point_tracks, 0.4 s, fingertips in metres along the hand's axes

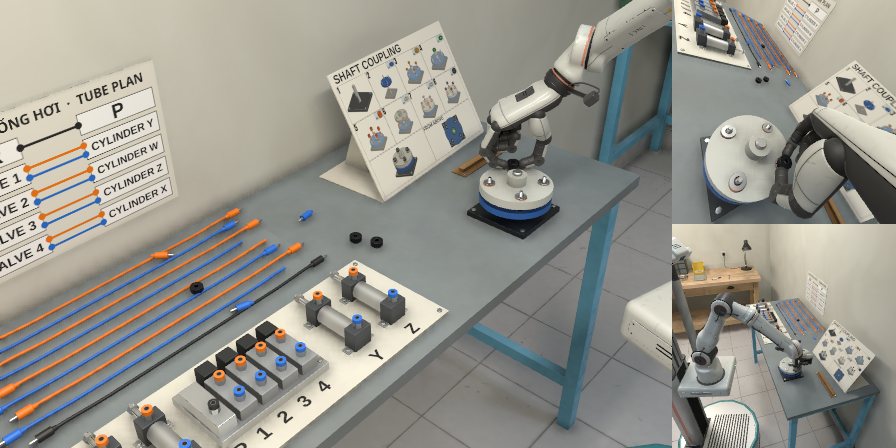R 376 -119 1585, 4 83 56, -100 -1 8, 9, tips 25 43 155, 26 85 156, 9 63 99, -14 59 88, -31 59 79. Base. Camera 880, -4 -83 -56
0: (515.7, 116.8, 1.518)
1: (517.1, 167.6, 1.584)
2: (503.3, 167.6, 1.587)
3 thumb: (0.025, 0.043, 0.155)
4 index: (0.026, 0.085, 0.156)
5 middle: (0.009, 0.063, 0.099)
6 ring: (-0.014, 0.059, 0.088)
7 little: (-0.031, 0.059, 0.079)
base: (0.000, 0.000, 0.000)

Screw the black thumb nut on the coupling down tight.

0: (515.9, 116.9, 1.518)
1: (518.8, 167.7, 1.584)
2: (502.0, 167.7, 1.586)
3 thumb: (0.022, 0.039, 0.154)
4 index: (0.029, 0.090, 0.155)
6 ring: (-0.014, 0.059, 0.087)
7 little: (-0.030, 0.059, 0.078)
